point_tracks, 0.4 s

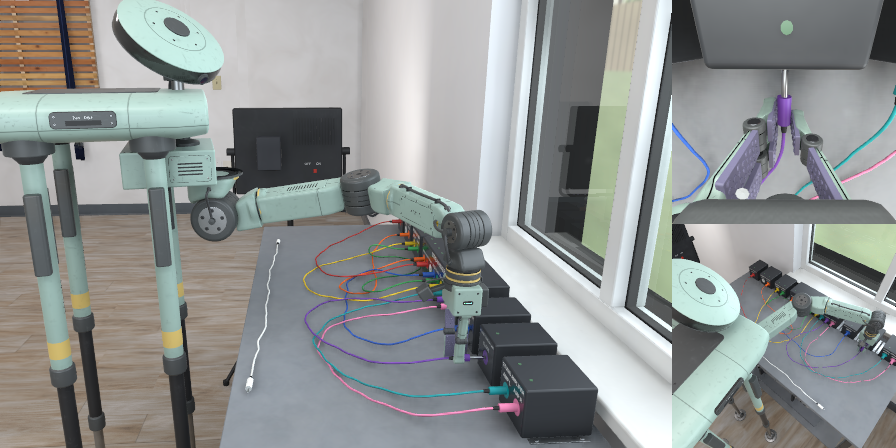R 234 246 1078, 0 96 28, 7 28 -96, 13. Base. Camera 597, 0 -96 -29
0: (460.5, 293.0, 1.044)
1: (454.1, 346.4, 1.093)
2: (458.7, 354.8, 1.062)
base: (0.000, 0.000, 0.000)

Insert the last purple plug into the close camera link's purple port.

0: (473.5, 292.6, 1.046)
1: (467.7, 347.5, 1.089)
2: (470.7, 352.7, 1.069)
